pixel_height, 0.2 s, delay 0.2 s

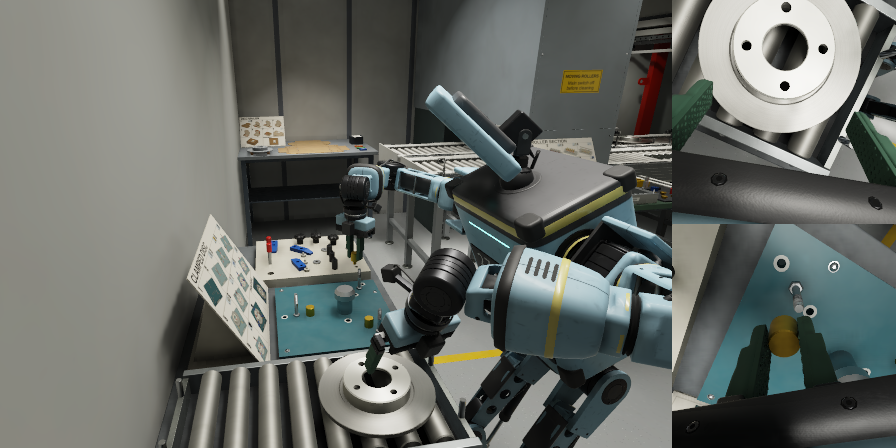R 52 514 1150, 0 100 1, 78 0 -63, 23. L 107 453 591, -18 89 42, 91 0 40, 110. Base. Camera 622, 0 34 94, 100 1 0

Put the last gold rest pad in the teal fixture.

R355274061500502500487 L401355169 B500500500
